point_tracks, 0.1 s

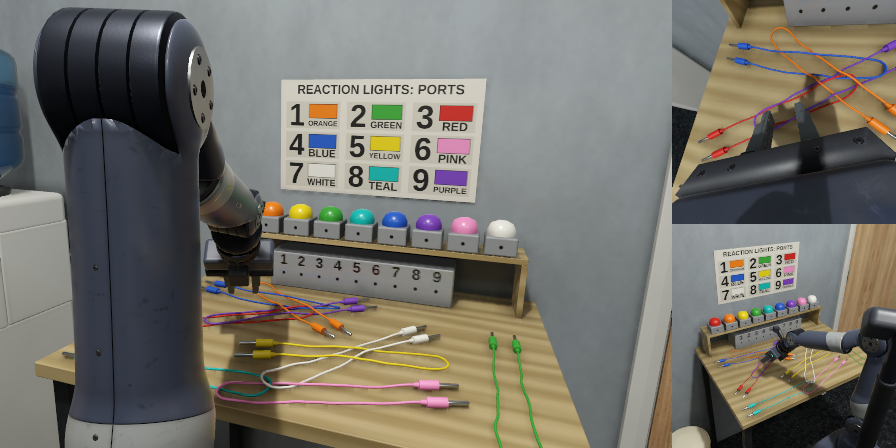R -171 114 814, -11 60 79, 99 1 13, 33. Base. Camera 1175, 3 -98 -20
0: (238.3, 248.9, 0.719)
1: (228.0, 285.0, 0.811)
2: (257.0, 284.8, 0.818)
base: (0.000, 0.000, 0.000)

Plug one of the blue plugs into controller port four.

0: (240.5, 245.2, 0.769)
1: (222.7, 280.2, 0.853)
2: (250.1, 278.3, 0.870)
